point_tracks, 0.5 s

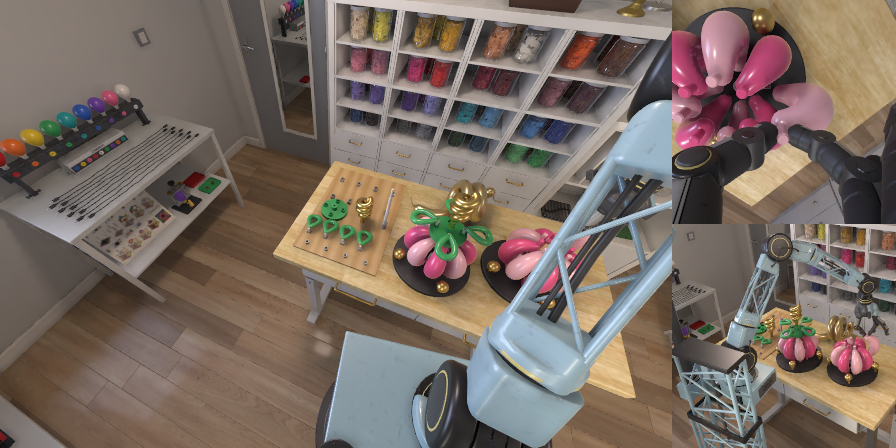R 741 11 751, 7 58 81, 93 -33 16, 6, tips 0 -17 175, 30 103 173, 0 12 177, -30 94 176. Base. Camera 849, 0 -61 -79
0: (619.8, 200.2, 0.653)
1: (582.4, 228.2, 0.749)
2: (589.2, 225.3, 0.753)
3: (0.000, -0.017, 0.175)
4: (0.030, 0.103, 0.173)
5: (0.000, 0.012, 0.177)
6: (-0.030, 0.094, 0.176)
base: (0.000, 0.000, 0.000)

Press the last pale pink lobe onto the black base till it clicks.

0: (613.1, 204.7, 0.661)
1: (577.8, 231.5, 0.757)
2: (583.0, 229.2, 0.760)
3: (0.000, 0.000, 0.168)
4: (0.030, 0.109, 0.169)
5: (0.000, -0.014, 0.163)
